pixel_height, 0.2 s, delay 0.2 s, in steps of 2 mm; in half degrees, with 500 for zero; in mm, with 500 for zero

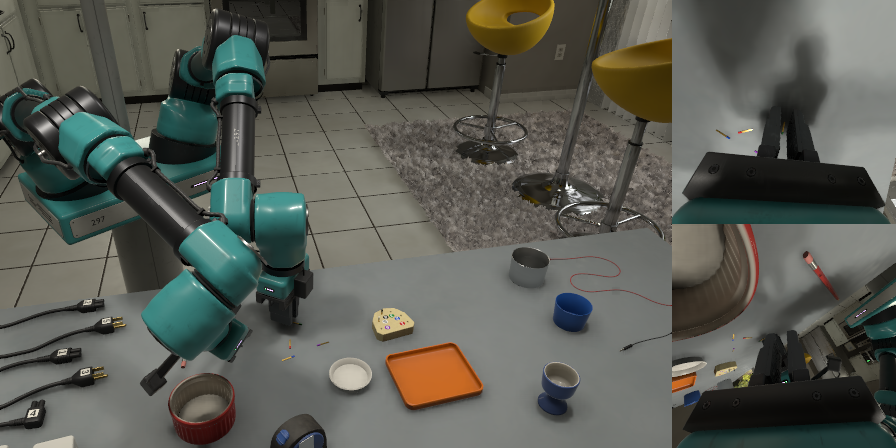R -164 578 616, 4 75 66, -85 -32 41, 12. L -83 630 723, -2 100 2, 39 0 92, 12. Camera 1451, 0 53 85, 100 -1 0

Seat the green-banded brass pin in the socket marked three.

R222332437 L283309413500500500500
